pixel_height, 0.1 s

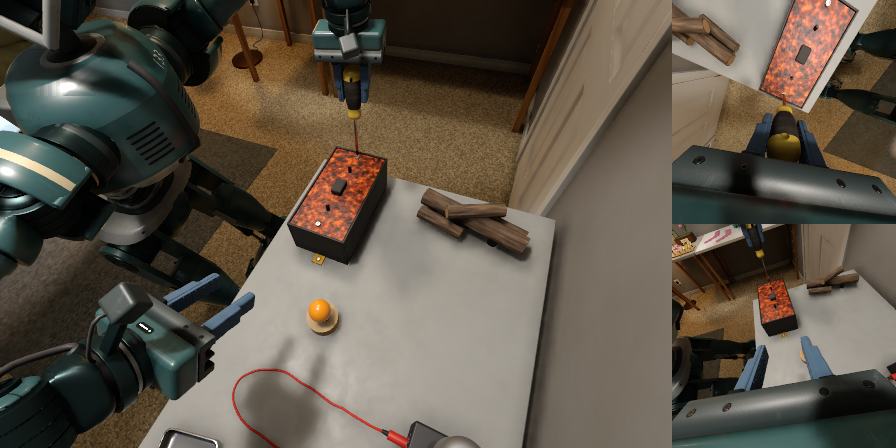R -177 367 156, 39 57 72, 87 1 -49, 46. L -10 373 542, -1 100 1, -97 -1 23, 33. Base. Camera 628, -9 82 56, 99 11 0

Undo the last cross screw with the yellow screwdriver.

R226293261 L353093255500562500467 B500500500
